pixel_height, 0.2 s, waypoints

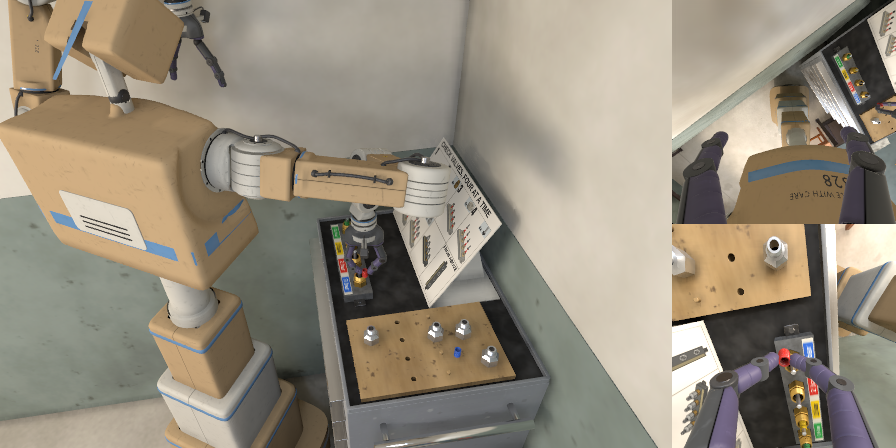R 26 819 829, 0 100 0, -100 0 9, 10, tips 0 -13 145, 0 13 146. L -365 406 1099, 0 100 0, 91 0 -42, 126, tips 0 75 146, 0 -74 147. Base. Camera 941, -4 63 78, 100 6 0

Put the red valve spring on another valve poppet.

R359255121500500500490t500508497i500488495 L196077535500500500500 B500500500
